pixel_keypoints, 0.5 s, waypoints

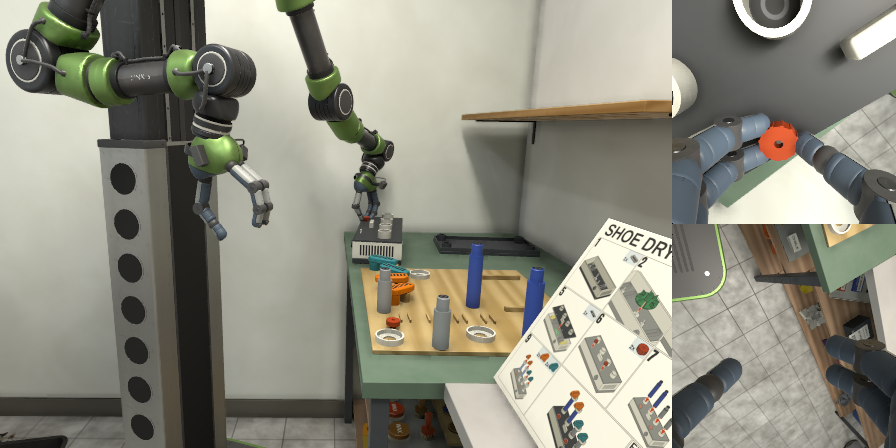R -155 0 755, 34 94 7, 88 -29 -37, 60, tips 0 -39 145, 12 38 146, -12 38 146. L 99 -26 1605, 0 98 20, -73 13 -67, 15, tips 0 15 145, 12 -18 146, -12 -17 146. Base. Camera 396, 1 -98 -21

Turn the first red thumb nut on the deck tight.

R377393500383510501424486498t500500500i500500500m500500500 L528434502524486512530487492t500488496i500507498m500511496 B500500500
